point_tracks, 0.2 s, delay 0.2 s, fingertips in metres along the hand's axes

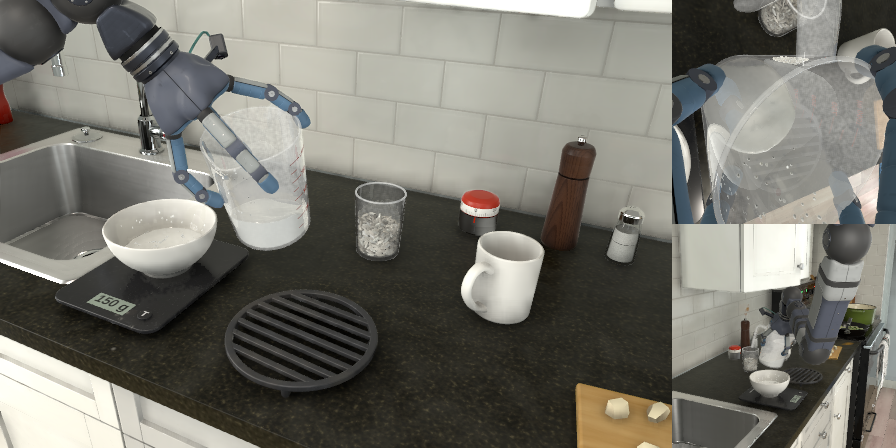R -101 -74 671, 59 65 48, 33 35 -88, 122, tips 0 -66 148, 79 -4 147, 0 72 150, -61 -3 147. Base. Camera 1352, 2 -89 -46
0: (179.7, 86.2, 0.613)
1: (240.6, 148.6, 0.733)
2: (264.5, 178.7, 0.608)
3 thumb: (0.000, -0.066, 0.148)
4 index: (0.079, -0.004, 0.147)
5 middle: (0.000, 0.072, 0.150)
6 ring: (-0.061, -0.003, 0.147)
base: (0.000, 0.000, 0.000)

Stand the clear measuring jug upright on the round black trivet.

0: (209.9, 109.8, 0.561)
1: (259.7, 190.1, 0.668)
2: (299.0, 209.6, 0.557)
3 thumb: (-0.002, -0.040, 0.146)
4 index: (0.042, -0.004, 0.151)
5 middle: (0.006, 0.054, 0.153)
6 ring: (-0.018, -0.012, 0.138)
